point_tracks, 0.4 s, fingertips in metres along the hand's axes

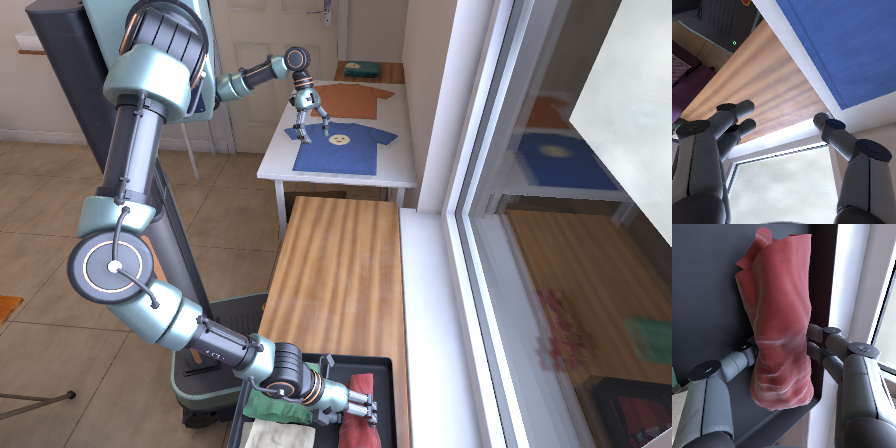R 43 395 773, 58 62 53, 81 -39 -43, 45, tips 0 -32 146, 12 30 147, -12 30 147. L -66 -287 1239, 21 91 36, 72 -40 56, 65, tips 0 42 145, 12 -40 146, -12 -40 146. Base. Camera 846, 1 -75 -66
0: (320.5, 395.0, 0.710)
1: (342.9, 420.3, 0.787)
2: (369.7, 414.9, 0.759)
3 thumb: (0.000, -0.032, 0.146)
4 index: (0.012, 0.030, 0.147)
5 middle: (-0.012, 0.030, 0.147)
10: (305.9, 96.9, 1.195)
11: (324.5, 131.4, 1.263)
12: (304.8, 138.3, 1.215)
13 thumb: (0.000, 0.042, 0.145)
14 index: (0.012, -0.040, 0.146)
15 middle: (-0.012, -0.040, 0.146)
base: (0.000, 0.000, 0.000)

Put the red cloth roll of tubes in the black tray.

0: (328.8, 393.5, 0.704)
1: (344.3, 418.7, 0.784)
2: (366.8, 416.2, 0.767)
3 thumb: (0.000, -0.020, 0.143)
4 index: (0.012, 0.021, 0.145)
5 middle: (-0.012, 0.021, 0.146)
10: (306.0, 96.9, 1.196)
11: (324.6, 131.4, 1.263)
12: (304.9, 138.3, 1.215)
